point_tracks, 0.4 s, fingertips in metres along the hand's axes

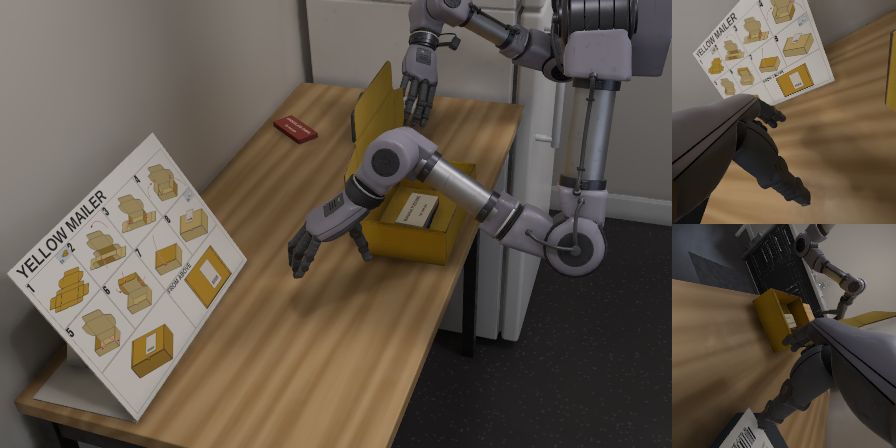R 172 -250 1842, -30 85 43, 11 48 -87, 96, tips 15 -12 123, 26 105 124, 5 106 125, -16 107 122, -39 99 105. L -7 58 1406, 7 82 57, 100 -9 1, 96, tips 15 12 123, 26 -106 124, 5 -106 126, -16 -107 122, -39 -101 104. Base. Camera 1809, -7 -82 -57
0: (431.9, 59.1, 1.790)
1: (407.9, 100.7, 1.892)
2: (417.8, 119.6, 1.791)
3 thumb: (0.015, -0.012, 0.123)
4 index: (0.026, 0.105, 0.124)
5 middle: (0.005, 0.106, 0.125)
6 ring: (-0.016, 0.107, 0.122)
7 little: (-0.039, 0.099, 0.105)
10: (325.5, 197.9, 1.337)
11: (365.1, 254.2, 1.406)
12: (296.6, 260.7, 1.405)
13 thumb: (0.015, 0.012, 0.123)
14 index: (0.026, -0.106, 0.124)
15 middle: (0.005, -0.106, 0.126)
16 ring: (-0.016, -0.107, 0.122)
17 little: (-0.039, -0.101, 0.104)
base: (0.000, 0.000, 0.000)

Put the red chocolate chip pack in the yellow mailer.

0: (403.9, 46.3, 1.794)
1: (389.2, 88.6, 1.902)
2: (387.3, 106.4, 1.801)
3 thumb: (0.015, -0.012, 0.124)
5 middle: (0.005, 0.107, 0.125)
6 ring: (-0.017, 0.107, 0.122)
7 little: (-0.040, 0.102, 0.103)
10: (325.5, 197.9, 1.337)
11: (365.1, 254.2, 1.406)
12: (296.5, 260.7, 1.405)
13 thumb: (0.015, 0.013, 0.124)
14 index: (0.026, -0.106, 0.125)
15 middle: (0.005, -0.105, 0.125)
16 ring: (-0.017, -0.107, 0.122)
17 little: (-0.040, -0.103, 0.104)
